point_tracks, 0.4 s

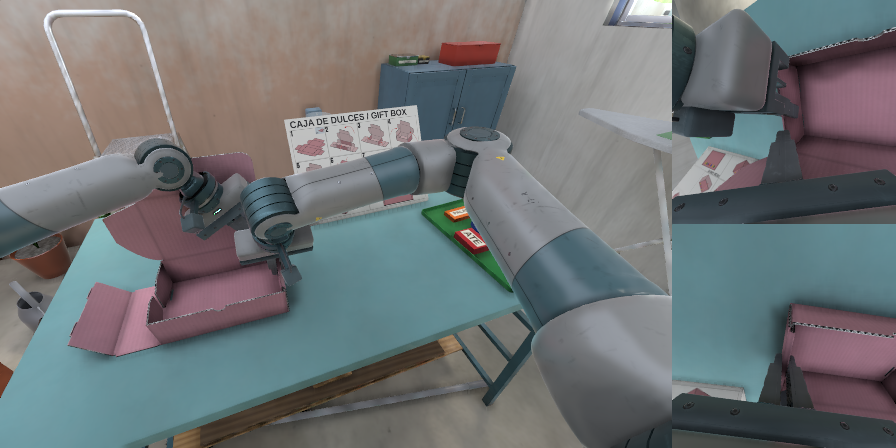R -127 95 633, -13 45 88, -95 18 -24, 8. L -147 42 632, 47 52 71, -81 58 11, 0. Base. Head -21 37. Camera 1314, 0 -80 -61
0: (274.7, 245.2, 0.528)
1: (283.9, 264.8, 0.637)
2: (271.1, 267.5, 0.630)
10: (228.2, 212.1, 0.547)
11: (264.8, 244.7, 0.633)
12: (271.9, 239.5, 0.631)
base: (0.000, 0.000, 0.000)
head: (-0.360, 0.650)

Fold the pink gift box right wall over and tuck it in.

0: (274.9, 247.4, 0.532)
1: (283.2, 267.1, 0.641)
2: (271.7, 269.6, 0.635)
10: (228.6, 215.1, 0.551)
11: (264.9, 247.0, 0.637)
12: (272.1, 241.8, 0.635)
